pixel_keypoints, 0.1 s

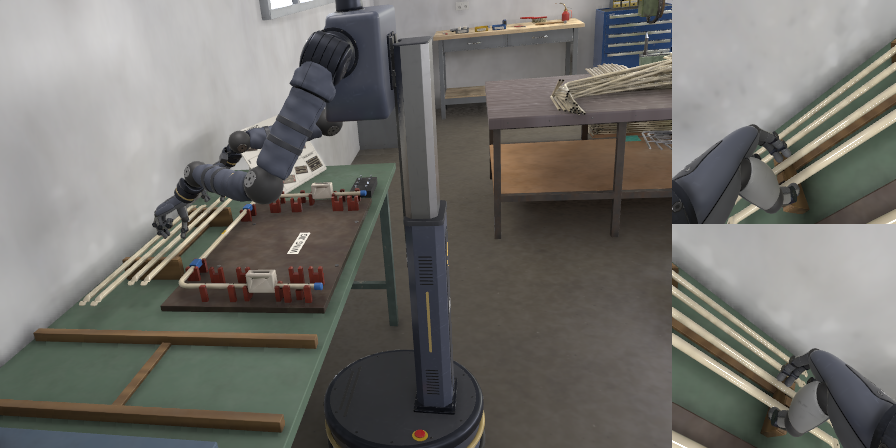R -415 -90 2046, 3 92 39, -98 -6 20, 38, tips 15 21 124, 24 73 126, 6 73 125, -10 40 66, -22 40 59. L -479 29 1777, 3 92 39, 98 6 -20, 38, tips 15 -21 124, 24 -73 126, 6 -74 125, -10 -40 66, -21 -39 59. Base. Camera 1562, -11 -92 -37

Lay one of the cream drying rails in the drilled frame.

R375417504387468503369467504t500500500m500501500l500500500 L334465504350522504329520505t500500500i500500500r500500500l500500500 B500500500
